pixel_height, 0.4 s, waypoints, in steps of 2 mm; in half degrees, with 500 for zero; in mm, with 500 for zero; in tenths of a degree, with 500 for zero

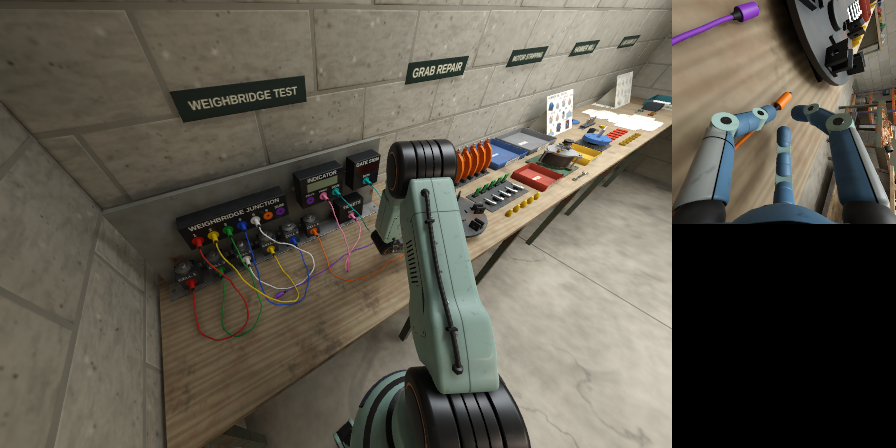R 331 678 596, 69 58 44, 71 -40 -58, 21, tips 0 -19 146, 16 9 147, -16 9 146. Base. Camera 1567, 0 69 72, 100 0 0

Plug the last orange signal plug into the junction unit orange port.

R419243436500501500500i500500500m500500500 B500500500
